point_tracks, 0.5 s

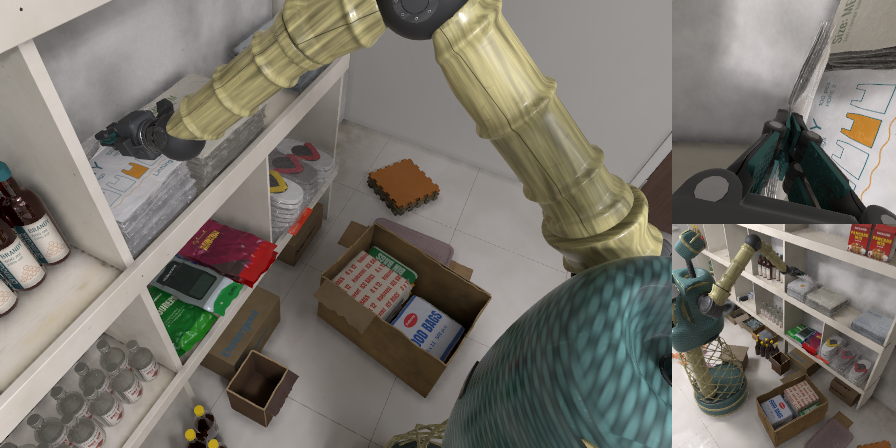R -462 -184 907, -81 -13 57, 30 74 61, 1. Camera 1782, 8 -65 -76
0: (143.6, 134.4, 0.839)
1: (107.2, 128.9, 0.900)
2: (113.5, 137.8, 0.913)

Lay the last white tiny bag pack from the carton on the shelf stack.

0: (169.6, 162.0, 0.866)
1: (135.5, 159.4, 0.935)
2: (141.5, 167.1, 0.946)
